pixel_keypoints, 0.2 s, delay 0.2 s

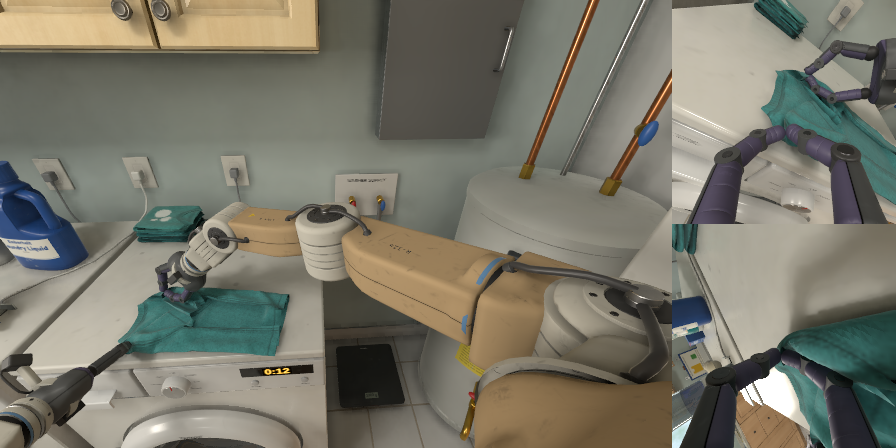R -399 158 634, -70 51 50, 60 80 5, 0, tips 0 -10 144, 0 5 143. L -415 244 516, 1 -13 99, 80 -59 -9, 0, tips 0 10 145, 0 -6 144. Base. Head -45 31. Camera 498, 0 -85 -52

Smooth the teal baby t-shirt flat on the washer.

R353567501329593501334603501t500514493i500481489 L219761484293678486277695490t500509501i500487503 B500500500
